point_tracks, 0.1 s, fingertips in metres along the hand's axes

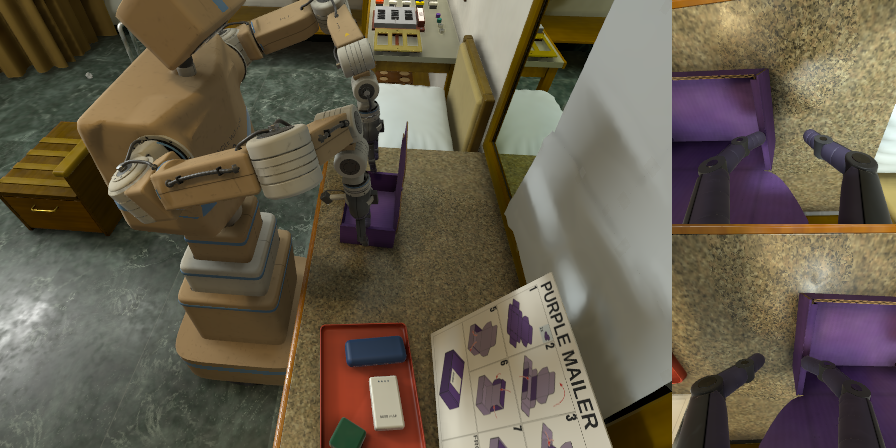R 74 18 922, 18 65 73, 14 -76 64, 41, tips 0 -31 146, 0 27 145. L 114 -180 1097, 18 70 70, 15 -72 68, 43, tips 0 30 146, 0 -29 146. Base. Camera 785, 0 -66 -75
0: (358.5, 195.9, 0.834)
1: (364.1, 240.2, 0.903)
2: (366.4, 221.1, 0.942)
3 thumb: (0.000, -0.031, 0.146)
4 index: (0.000, 0.027, 0.145)
10: (369.3, 125.2, 1.014)
11: (374.8, 154.8, 1.119)
12: (373.1, 167.9, 1.076)
13 thumb: (0.000, 0.030, 0.146)
14 index: (0.000, -0.029, 0.146)
base: (0.000, 0.000, 0.000)

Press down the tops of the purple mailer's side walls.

0: (359.5, 193.3, 0.828)
1: (364.0, 242.1, 0.887)
2: (367.0, 217.2, 0.941)
3 thumb: (0.000, -0.030, 0.146)
4 index: (0.000, 0.047, 0.150)
10: (370.3, 123.1, 1.009)
11: (375.7, 150.6, 1.121)
12: (373.7, 167.2, 1.070)
13 thumb: (0.000, 0.031, 0.146)
14 index: (0.000, -0.043, 0.150)
